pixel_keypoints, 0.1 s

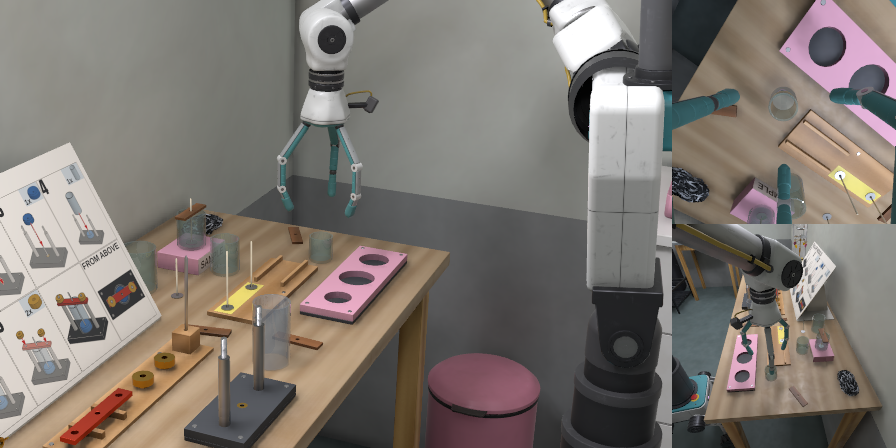R -22 -39 1894, -3 93 36, -23 34 -91, 105, tips 0 -58 200, 51 30 200, -52 30 200. Base. Camera 755, 3 -93 -36

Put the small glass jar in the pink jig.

R486393507491475502477506512t500511500i490494500m510494500 B500500500
